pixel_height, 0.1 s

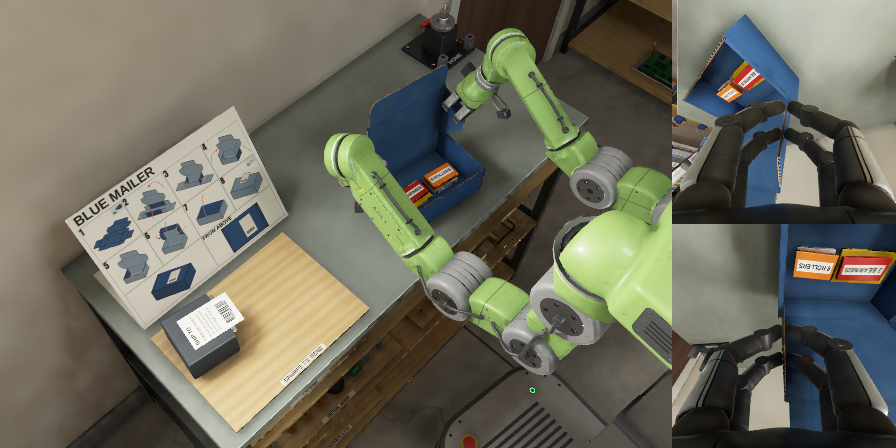R 277 1148 1079, -24 93 28, -75 0 -66, 0, tips 18 -7 144, 18 6 143, -18 6 143, -18 -6 144. L 65 1170 903, 16 86 48, -99 13 9, 1, tips 18 11 144, 18 -7 144, -18 -9 145, -18 8 145. Base. Camera 1338, 0 83 55, 100 0 0

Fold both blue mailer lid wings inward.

R457109189500500500500t500514493i500477486m500474483r500524486 L365176168500500500499t500496498i500504497m500509496r500491496 B500500500
